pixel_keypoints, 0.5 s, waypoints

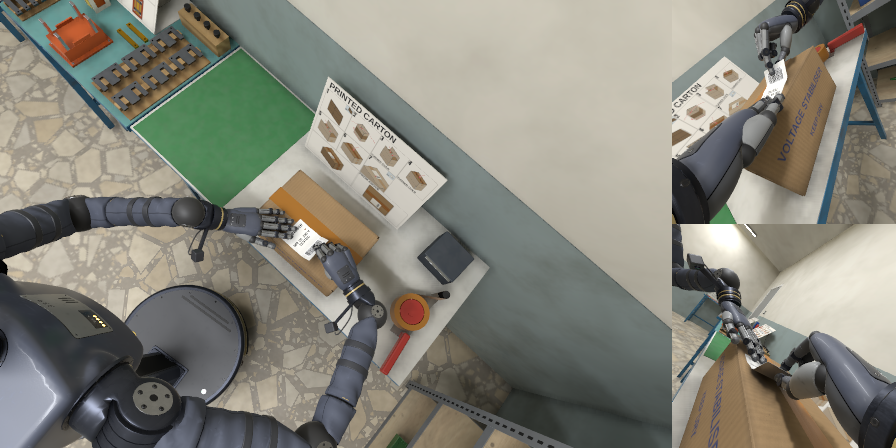R -50 68 968, -50 -44 75, -29 -73 -62, 0, tips 15 42 123, 17 53 124, 7 45 63, -10 43 56, -22 42 51. L -216 34 1030, 16 26 95, -99 4 16, 31, tips 55 -104 74, 27 -145 96, 3 -155 100, -18 -145 98, -40 -123 85. Base. Camera 1969, 13 -28 -95

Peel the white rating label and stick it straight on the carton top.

R504573502482540502480533502t503512495i502488495r500500500l501499501 L411505511419522509433521512t500500500i500501501m503505503r500500498l500500500 B500500500
